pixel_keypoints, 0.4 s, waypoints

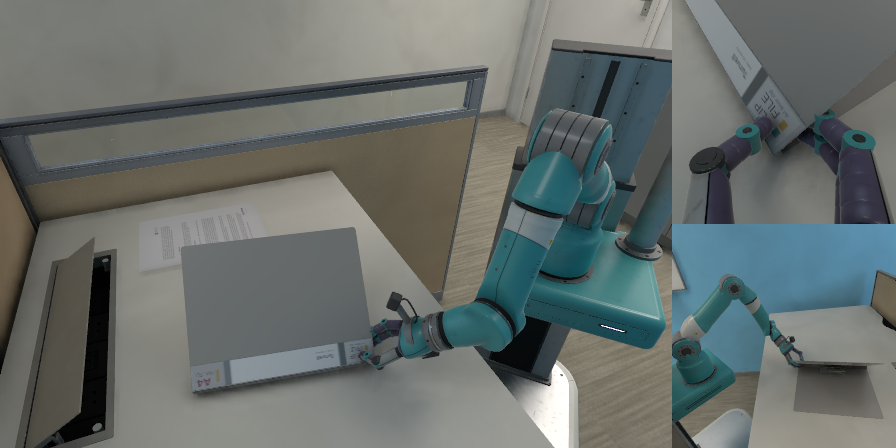R 56 216 780, -76 33 55, 32 -55 77, 16, tips 0 -16 122, 10 13 123, -10 15 123. Camera 657, 1 -82 -57

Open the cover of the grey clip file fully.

R596666495533696499534672489t500502500i500499500m500501500
